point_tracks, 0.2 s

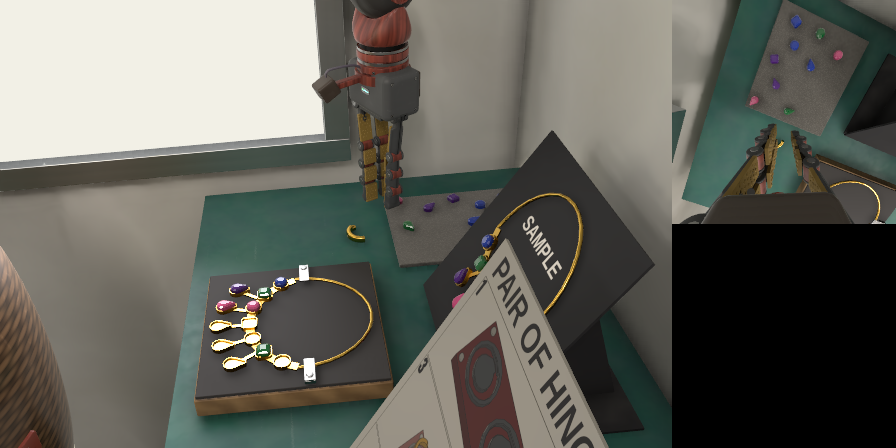R 67 -48 948, 5 84 55, 50 45 -74, 22. Camera 567, -6 -83 -55
0: (382.5, 107.0, 0.883)
1: (375.5, 181.8, 0.964)
2: (392.3, 194.6, 0.933)

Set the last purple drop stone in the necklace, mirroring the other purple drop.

0: (413.4, 98.0, 0.910)
1: (402.9, 171.9, 0.990)
2: (423.4, 182.7, 0.962)
